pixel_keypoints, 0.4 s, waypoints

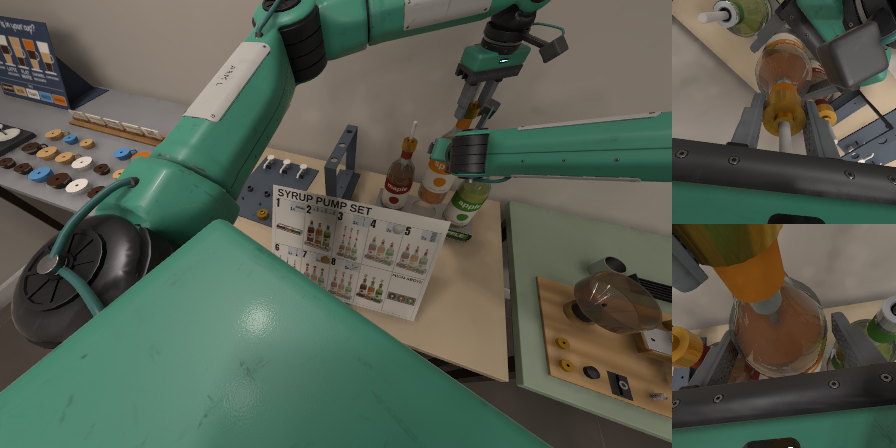R 297 -182 620, 26 -28 93, 95 27 -19, 90. L 295 -250 532, 1 58 81, -95 25 -17, 36. Base. Head 35 54. Camera 691, 0 -58 -82

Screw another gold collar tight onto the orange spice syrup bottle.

R623392504592385503635399503 L661230489623331493641325490 B500500500
